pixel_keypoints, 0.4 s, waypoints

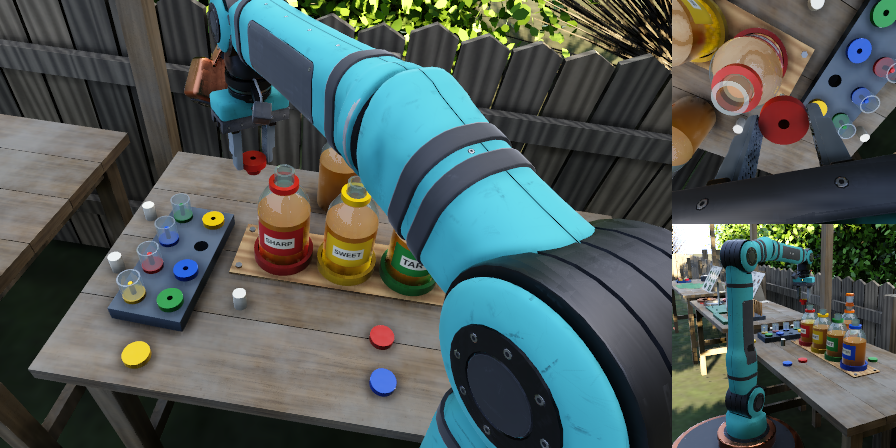R -140 -112 741, -9 71 69, -84 32 -44, 43. Camera 691, 9 -72 -69

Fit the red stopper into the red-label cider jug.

R449289493461384490434394497
